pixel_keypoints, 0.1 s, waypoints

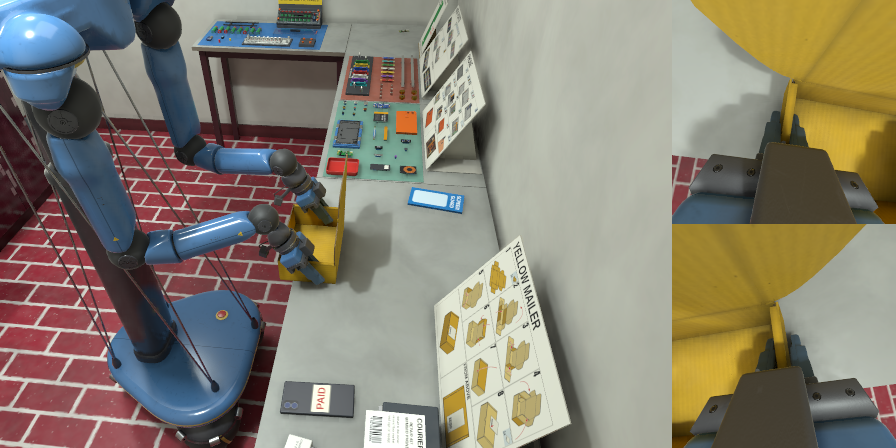R -46 136 1271, 58 66 48, -11 64 -76, 21. L -24 -20 1434, 54 67 51, -11 66 -74, 13. Base. Camera 1773, 0 -75 -66

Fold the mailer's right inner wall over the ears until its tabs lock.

R455532499483566500481583501 L468446500491492503492485497 B500500500
